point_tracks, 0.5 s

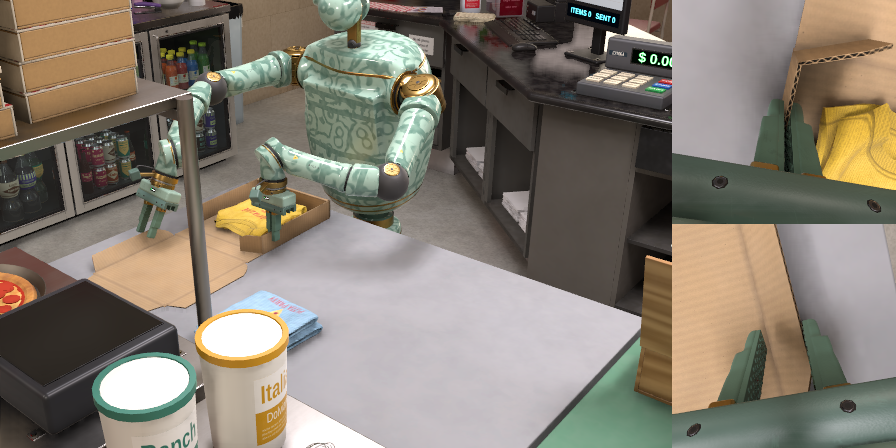R -483 17 2108, -34 93 10, -76 -34 56, 32. L -157 29 2085, -2 93 37, -77 -25 58, 3. Base. Camera 1810, -1 -90 -43
0: (160.8, 185.4, 2.096)
1: (152.0, 233.1, 2.093)
2: (139.2, 226.1, 2.122)
10: (272.4, 189.5, 2.040)
11: (269.6, 233.2, 2.091)
12: (276.2, 235.5, 2.078)
base: (0.000, 0.000, 0.000)

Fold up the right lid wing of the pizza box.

0: (162.3, 188.6, 2.099)
1: (155.0, 236.4, 2.093)
2: (142.6, 230.6, 2.123)
10: (271.9, 189.5, 2.040)
11: (268.5, 233.0, 2.093)
12: (275.6, 235.7, 2.078)
